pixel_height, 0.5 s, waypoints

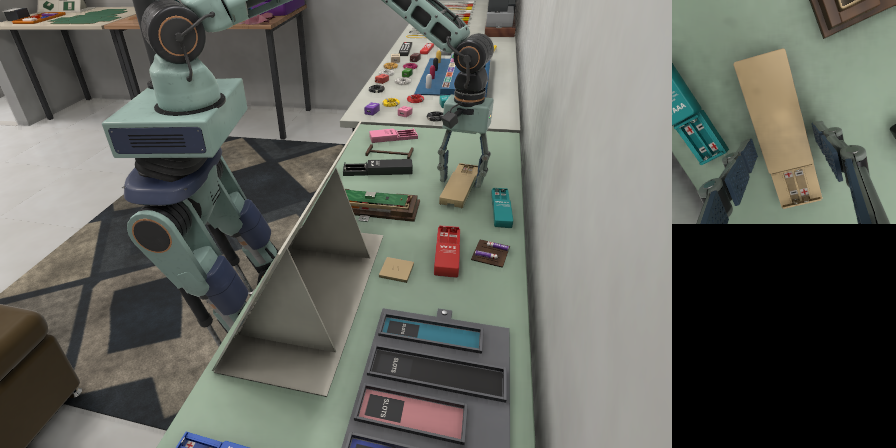R 262 556 998, 0 100 0, -91 0 42, 70. Base. Camera 588, -3 56 83, 100 6 0

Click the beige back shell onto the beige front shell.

R461175030500500500472 B500500500
